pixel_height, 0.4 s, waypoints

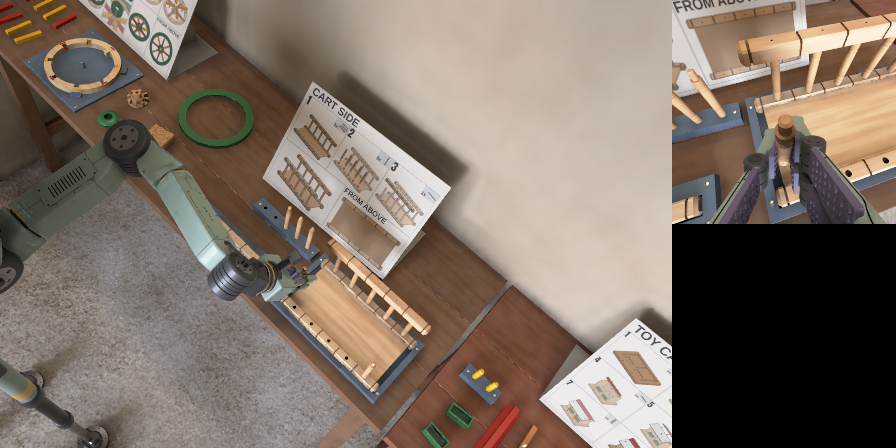R 118 1110 518, 62 70 36, 50 0 -87, 10. Base. Camera 1213, 15 85 51, 99 -17 0

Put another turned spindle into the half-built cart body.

R346334106500500499490 B500500500
